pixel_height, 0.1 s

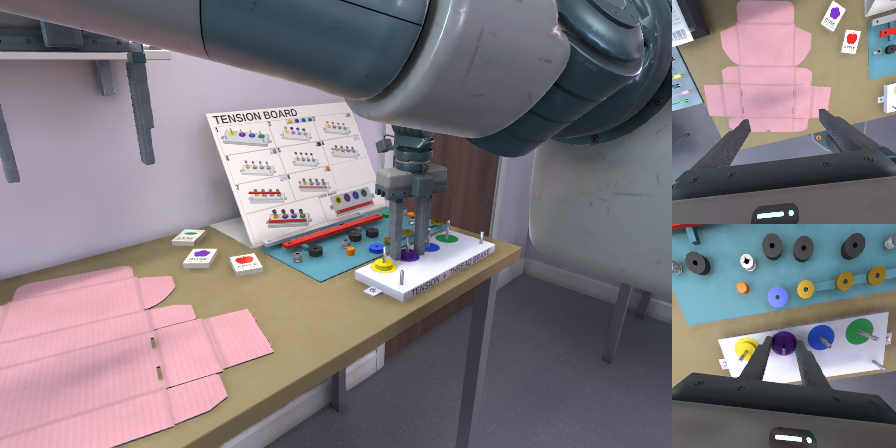R 141 351 791, 0 100 0, 91 0 42, 44. L -293 109 501, 0 100 0, 80 0 60, 128. Base. Camera 380, 0 35 94, 100 0 0

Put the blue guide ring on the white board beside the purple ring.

R406246036500503500500 L083160271500500500500 B500500500
